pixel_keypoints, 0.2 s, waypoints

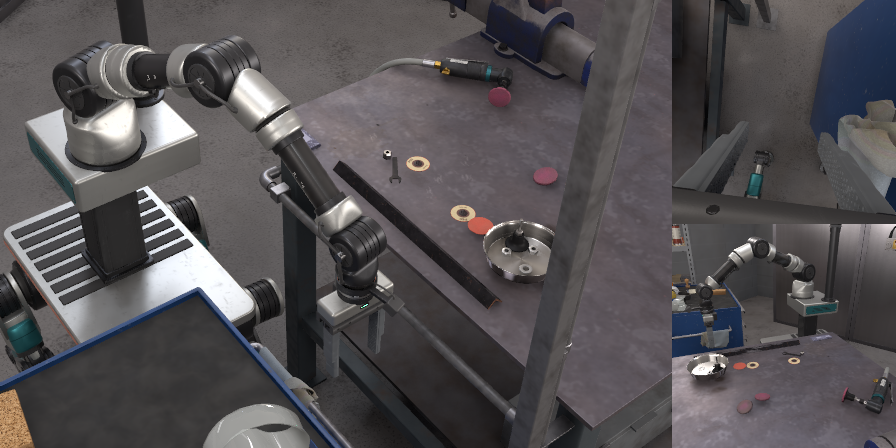R 31 235 1764, -1 74 67, -80 39 -45, 81. Camera 2162, 1 -74 -67

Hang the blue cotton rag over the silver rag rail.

R526583479551632483496679477
